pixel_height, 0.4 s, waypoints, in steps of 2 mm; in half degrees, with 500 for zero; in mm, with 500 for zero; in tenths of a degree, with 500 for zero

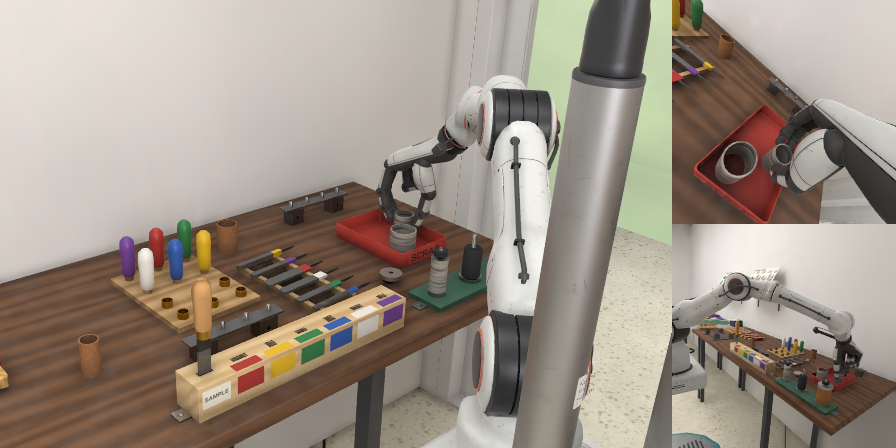R 171 651 1533, -3 100 2, -77 -3 64, 37, tips 21 36 176, 34 94 178, 9 95 178, -14 61 80, -31 59 72. Base. Camera 1512, 2 40 91, 100 -4 0

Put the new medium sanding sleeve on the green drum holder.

R404199448500500500511t500496500i500507500m500507500r500498505l500498504 B500500500
